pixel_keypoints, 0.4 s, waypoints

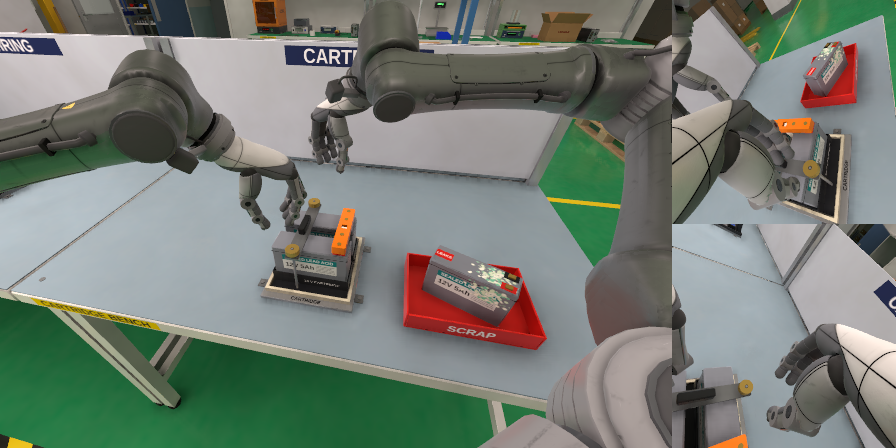R -10 -126 559, 0 77 63, -61 -50 61, 36, tips 14 25 134, 25 77 135, 6 77 135, -12 77 132. L -99 -9 471, -1 78 63, -89 29 -36, 23, tips 15 -30 134, 25 -69 135, 7 -70 135, -11 -72 131. Base. Head -24 39. Camera 482, 0 -77 -63

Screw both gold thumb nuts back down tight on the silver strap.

R493310500502412504487399497t500500500i500501500m500500500r500500500 L441417533440520514458498543t499500500i500498501m500500500r500500500 B500500500 E501500
